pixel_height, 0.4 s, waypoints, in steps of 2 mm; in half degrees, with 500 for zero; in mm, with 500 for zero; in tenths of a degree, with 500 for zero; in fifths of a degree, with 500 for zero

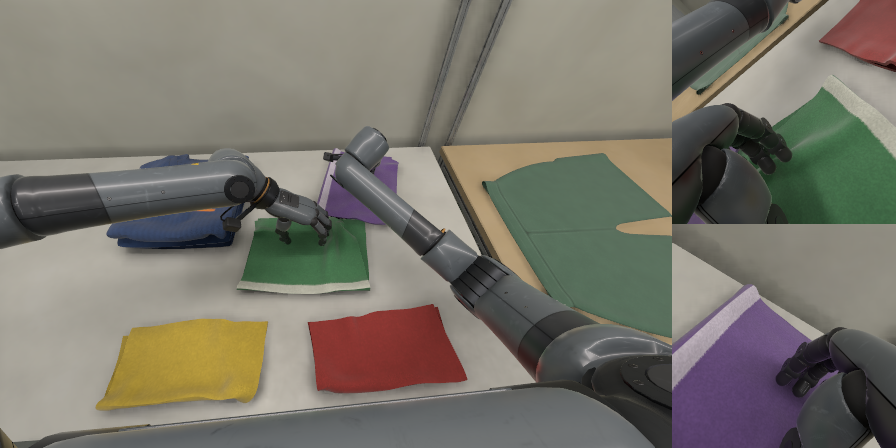R 71 514 570, 0 100 3, 19 -3 98, 64, tips 17 7 124, 27 86 125, 6 87 125, -16 87 121. L -73 483 333, 3 100 -1, -100 3 -5, 62, tips 17 -8 124, 27 -86 125, 6 -86 125, -16 -86 121. Base. Head -5 52. Camera 1365, 0 79 61, 100 0 0

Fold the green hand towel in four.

R359180424501500499501t500499500i500500500m500500501r500500500 L304239439500499499501t500500500i500500500m500500500r500500500 B500500500
